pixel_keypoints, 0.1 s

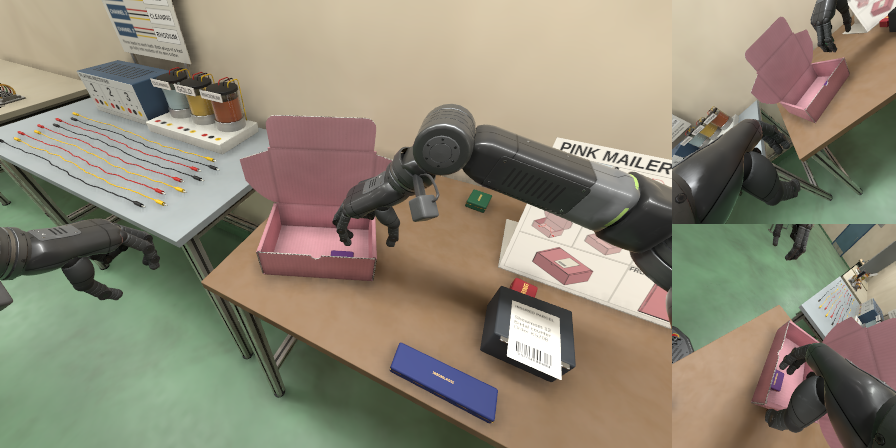R 60 26 522, 13 68 73, -96 -9 26, 62, tips 15 8 124, 24 85 126, 6 85 126, -10 40 66, -21 39 60. L -320 82 449, 7 63 77, -49 70 -52, 47, tips 15 -16 124, 24 -78 126, 6 -78 126, -10 -40 66, -22 -40 59. Base. Head 0 42. Camera 544, 0 -72 -69

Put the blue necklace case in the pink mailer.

R526445500555524499508517502t500500500i500501500m500500500l500500500 L237506502278600504313554499t500500500i500500500m500500500r500500500l500500499 B494482568
